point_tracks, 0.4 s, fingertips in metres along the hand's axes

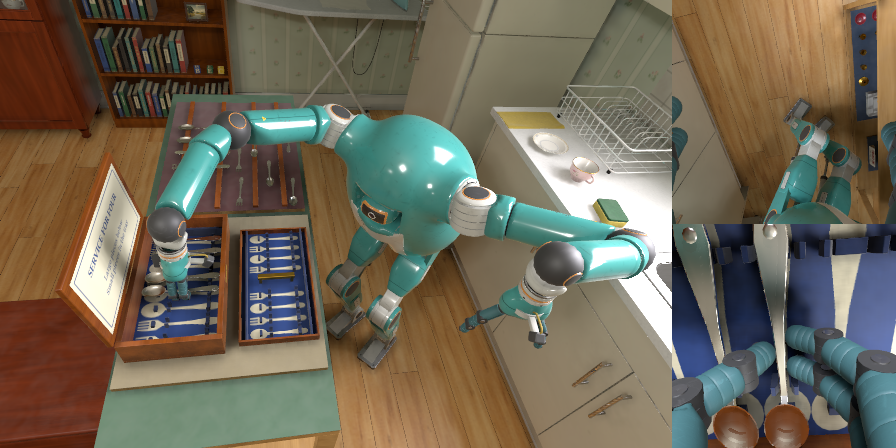R -373 160 999, -13 67 73, 13 74 -66, 6, tips 0 -14 146, 12 9 146, -12 9 147. L 339 221 838, -9 67 74, -99 -15 1, 126, tips 0 75 145, 12 -74 147, -12 -74 147. Base. Camera 914, 10 -68 -73
0: (174.2, 258.5, 0.912)
1: (182.4, 284.2, 1.008)
2: (181.1, 293.3, 0.991)
3 thumb: (0.000, -0.014, 0.146)
4 index: (0.012, 0.009, 0.146)
5 middle: (-0.012, 0.009, 0.147)
10: (526.6, 300.0, 0.750)
11: (465.5, 326.0, 0.839)
12: (536.7, 336.8, 0.837)
13 thumb: (0.000, 0.075, 0.145)
14 index: (0.012, -0.074, 0.147)
15 middle: (-0.012, -0.074, 0.147)
base: (0.000, 0.000, 0.000)

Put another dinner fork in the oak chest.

0: (174.2, 258.5, 0.912)
1: (182.6, 282.5, 1.011)
2: (180.9, 294.9, 0.987)
3 thumb: (0.000, -0.017, 0.145)
4 index: (0.012, 0.015, 0.146)
5 middle: (-0.012, 0.016, 0.147)
10: (526.6, 299.8, 0.750)
11: (465.6, 325.8, 0.839)
12: (536.7, 336.6, 0.837)
